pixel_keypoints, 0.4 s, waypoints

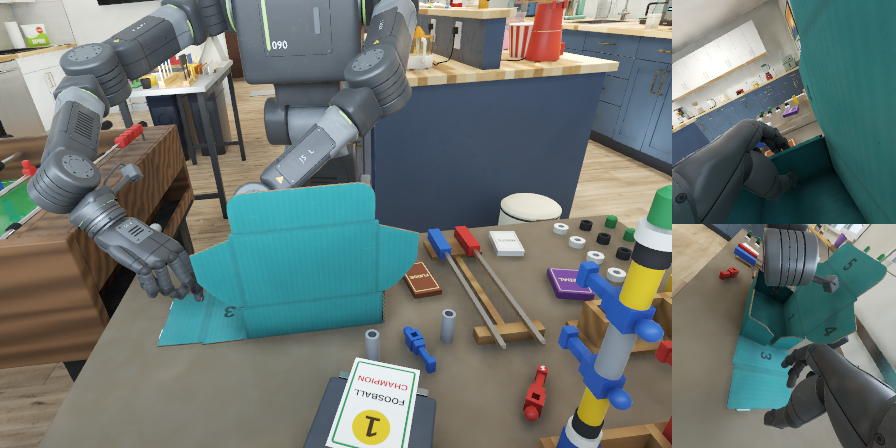R -261 110 644, 10 88 47, 95 5 -31, 53, tips 15 5 126, 21 90 127, 6 57 111, -10 41 65, -21 40 59. L 58 82 672, 51 83 24, -86 50 9, 26, tips 15 -26 124, 23 -67 125, 6 -67 125, -10 -40 66, -22 -39 59. Base. Camera 450, -5 -87 -48

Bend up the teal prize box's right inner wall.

R313503500315596504361605496t500483497i494515497m501486465r500500500l500500499 L498482500521582501546560500t500499500i500501500r500500500l500500500
